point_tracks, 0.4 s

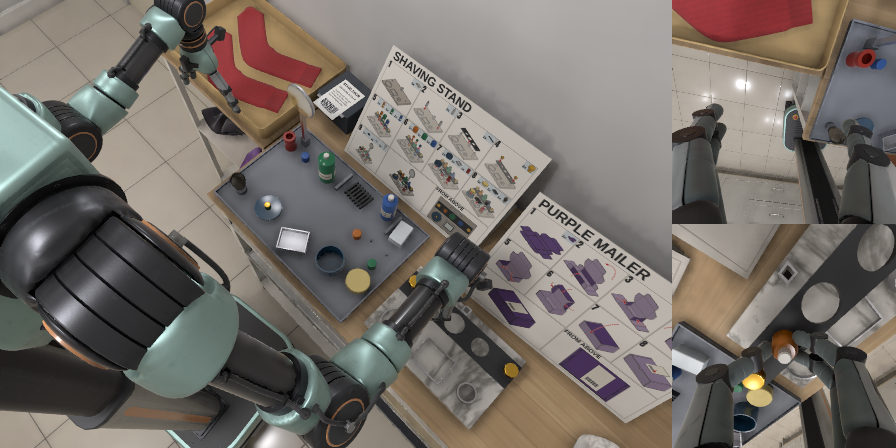R 205 157 957, 1 42 91, -2 91 -42, 20, tips 0 -20 144, 12 17 146, -12 17 146. L -288 -307 1068, 0 42 91, 79 55 -25, 126, tips 0 75 145, 12 -74 147, -12 -74 147. Base. Camera 1032, 0 -41 -91
0: (445.3, 280.6, 0.848)
1: (432.9, 289.3, 0.965)
2: (434.3, 308.0, 0.948)
3: (0.000, -0.020, 0.144)
4: (0.012, 0.017, 0.146)
5: (-0.012, 0.017, 0.146)
10: (196.4, 51.6, 0.959)
11: (233.9, 105.9, 1.050)
12: (188.2, 75.8, 1.087)
13: (0.000, 0.075, 0.145)
14: (0.012, -0.074, 0.147)
15: (-0.012, -0.074, 0.147)
base: (0.000, 0.000, 0.000)

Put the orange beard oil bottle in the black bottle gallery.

0: (444.9, 281.6, 0.852)
1: (432.9, 293.5, 0.966)
2: (433.7, 305.2, 0.955)
3: (0.000, -0.002, 0.137)
4: (0.012, 0.002, 0.141)
5: (-0.012, 0.002, 0.140)
10: (196.3, 51.6, 0.959)
11: (233.9, 105.9, 1.050)
12: (188.2, 75.9, 1.087)
